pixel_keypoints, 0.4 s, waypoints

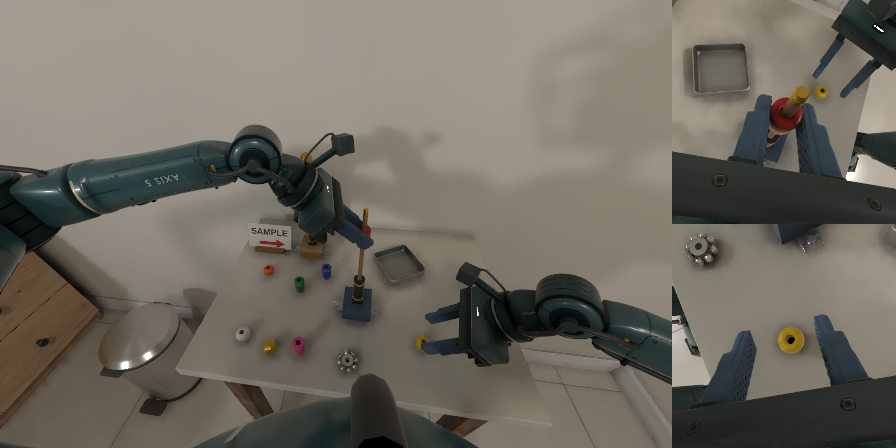R 175 198 458, -55 47 70, 37 -61 70, 50. L 46 18 421, 70 51 49, 6 65 -76, 22. Base. Camera 510, 0 -76 -65

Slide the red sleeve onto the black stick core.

R659640502592687500596635500 L476510622524563632522551588 B499500500
